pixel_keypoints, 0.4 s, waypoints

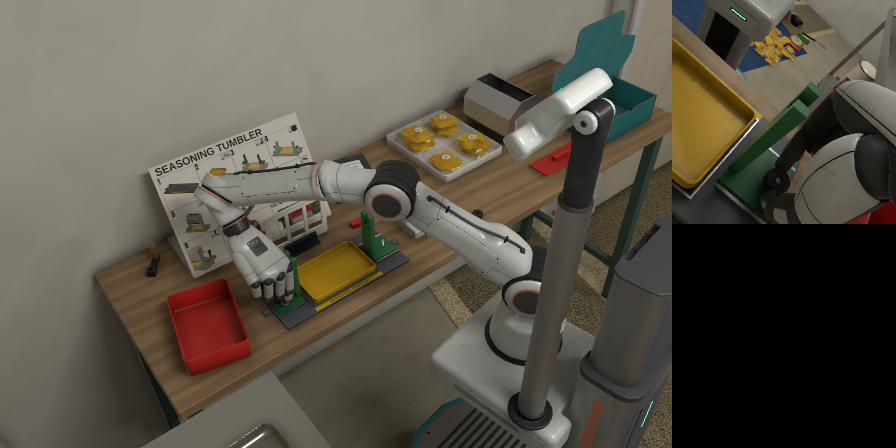R -141 170 1605, 7 75 66, 70 43 -57, 11, tips 22 44 176, 22 90 178, 9 63 89, -14 60 81, -31 60 73. Base. Camera 1218, -7 -75 -66

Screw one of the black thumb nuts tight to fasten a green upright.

R434551500436598501446610499t484500500i516500500m500499505r500499505l501499503 B500500500
